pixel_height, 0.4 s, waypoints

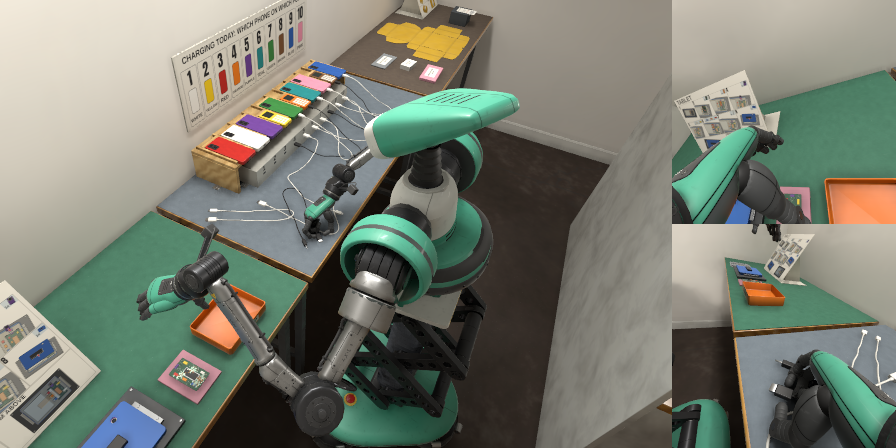R 13 1015 922, 12 90 -41, -91 -6 -40, 12, tips 17 28 106, 17 66 107, 6 44 74, -10 41 66, -22 39 60. L -297 812 525, 1 98 18, 100 0 -3, 96, tips 15 12 123, 21 -106 124, 4 -106 125, -13 -107 122, -28 -104 102. Base. Camera 1014, 5 72 70, 100 -6 0

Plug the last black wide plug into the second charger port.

R320237000503500494501t500500500i500500500m500500499r500500500l500500500 L176303203 B500500500
